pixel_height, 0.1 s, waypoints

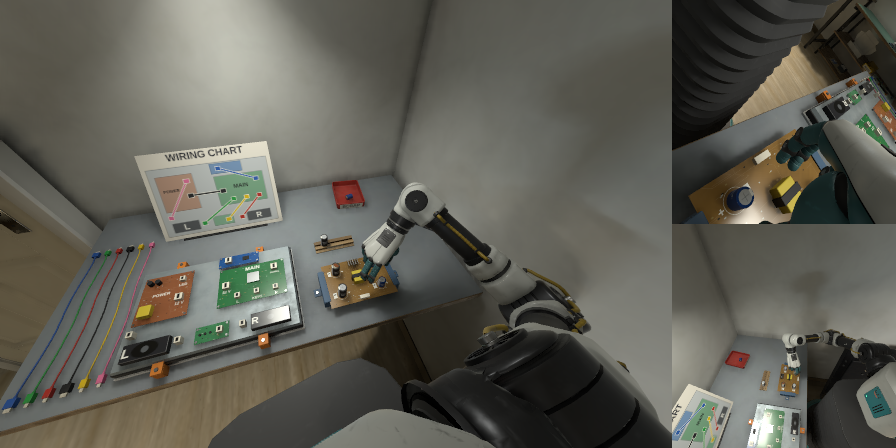R 120 537 341, -3 100 4, -74 0 -67, 58, tips 15 10 124, 24 83 125, 7 84 125, -10 40 62, -22 39 56. Base. Head -25 45. Camera 636, 0 72 69, 100 0 0

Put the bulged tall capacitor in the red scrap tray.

R369266105505518504499t500500500i500500500m500501500r500499502l500500501 B500500500 E500500
